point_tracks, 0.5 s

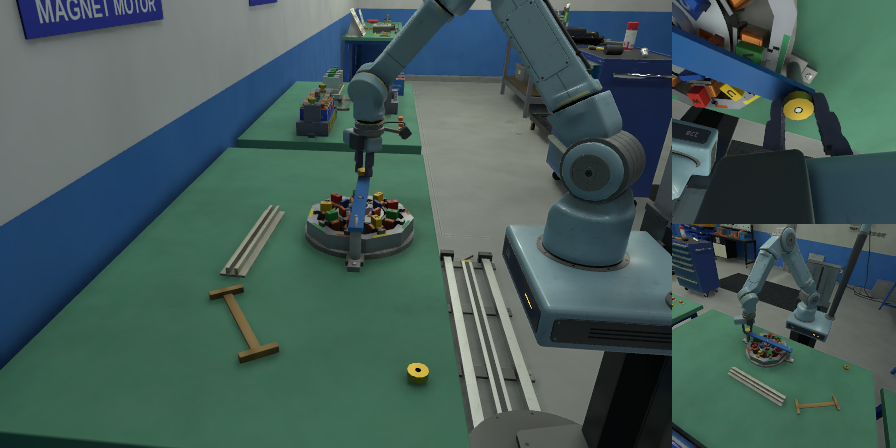R 73 -123 1186, -1 91 42, -53 -36 76, 28. Base. Camera 498, 1 -90 -43
0: (368.2, 119.4, 1.135)
1: (372.4, 173.2, 1.168)
2: (360.4, 167.4, 1.204)
base: (0.000, 0.000, 0.000)

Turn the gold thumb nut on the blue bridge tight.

0: (361.8, 119.4, 1.136)
1: (358.2, 171.4, 1.179)
2: (362.5, 169.0, 1.194)
